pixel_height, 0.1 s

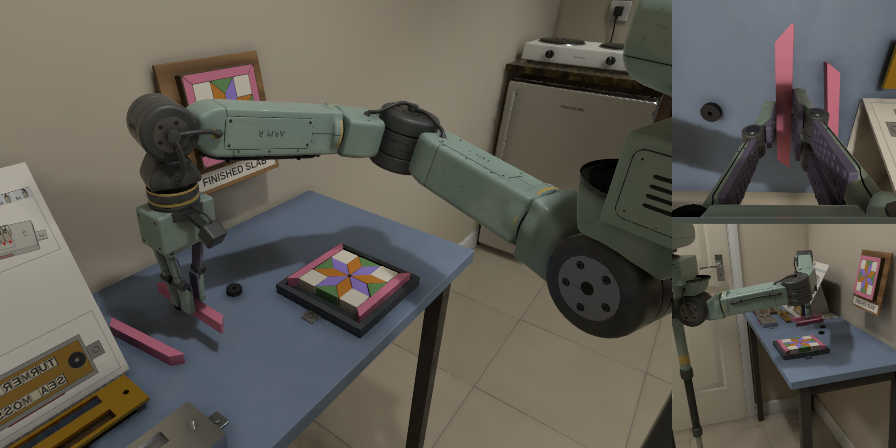R -203 413 535, 0 100 0, -61 0 -79, 14. Base. Camera 486, 1 48 88, 100 -2 0

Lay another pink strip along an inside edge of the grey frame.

R227276091500500499494 B500500500
